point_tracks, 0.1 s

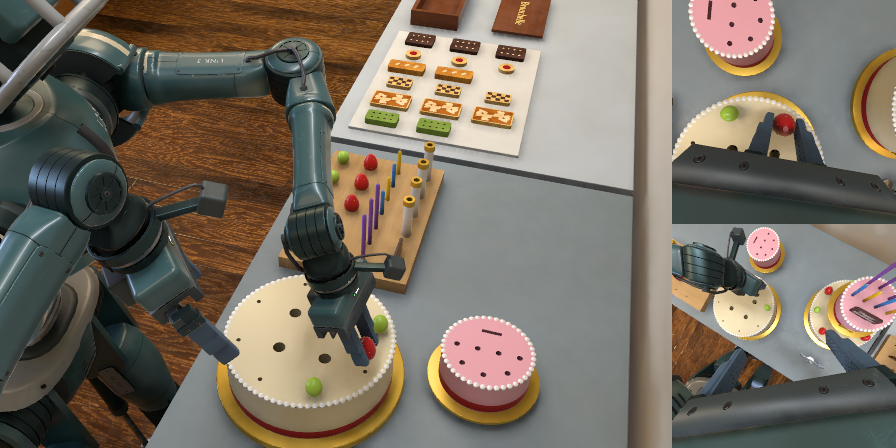R -134 88 770, 37 57 73, 43 59 -68, 110. L 41 175 1057, 33 79 52, -37 61 -70, 29. Base. Camera 1822, 0 -75 -66
0: (138.5, 244.9, 0.682)
1: (185.9, 268.8, 0.814)
2: (225.6, 353.7, 0.725)
10: (336.0, 283.3, 0.995)
11: (357.7, 359.6, 1.040)
12: (369.6, 334.3, 1.074)
base: (0.000, 0.000, 0.000)

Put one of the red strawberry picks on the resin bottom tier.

0: (138.6, 244.3, 0.682)
1: (186.0, 268.3, 0.814)
2: (225.7, 353.1, 0.726)
10: (336.8, 285.5, 0.998)
11: (358.7, 360.6, 1.044)
12: (369.5, 338.0, 1.075)
